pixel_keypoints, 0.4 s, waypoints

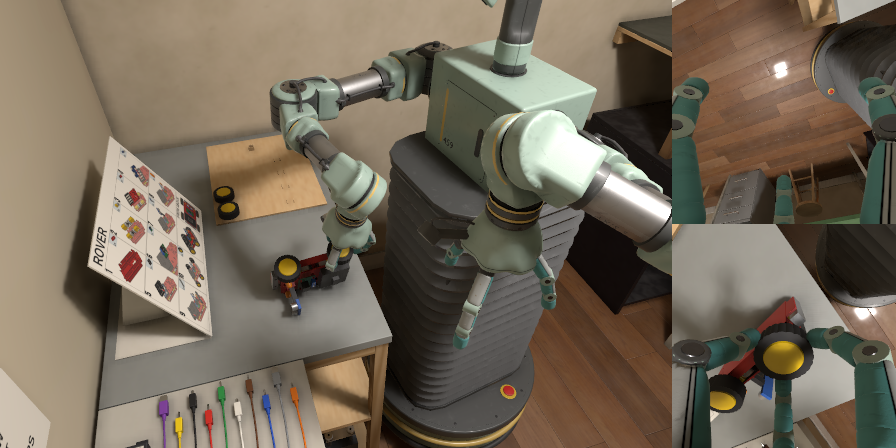R 10 54 994, -12 47 88, 58 75 -33, 50, tips 0 -33 146, 28 16 146, -29 16 146. L 206 100 648, 2 74 67, -41 -60 68, 142, tips 0 82 147, 71 -41 147, -71 -41 147. Base. Camera 825, -2 -74 -67

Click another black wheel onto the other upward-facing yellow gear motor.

R511500510496525507510555512t500513495i482490493m516490494 L667512500614550500689675500 B500500500
